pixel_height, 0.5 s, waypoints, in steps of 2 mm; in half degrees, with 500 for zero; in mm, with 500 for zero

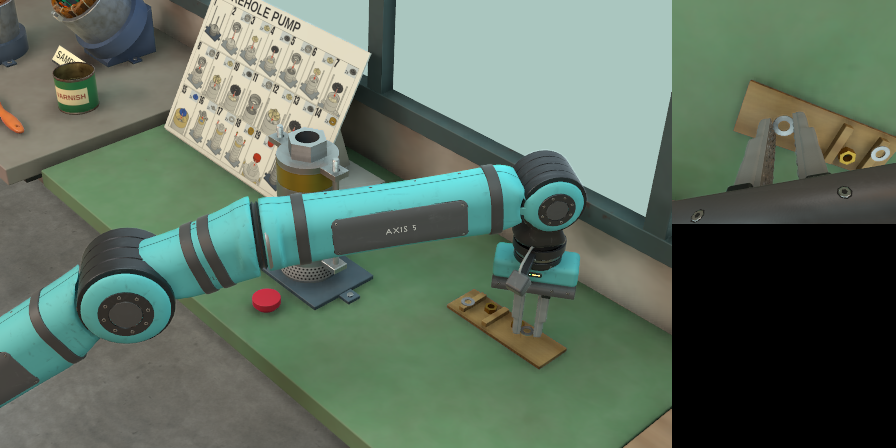R 269 934 1102, 0 100 0, -97 0 24, 18. Camera 1779, 0 57 82, 100 0 0

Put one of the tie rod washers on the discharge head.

R442216494500500500494
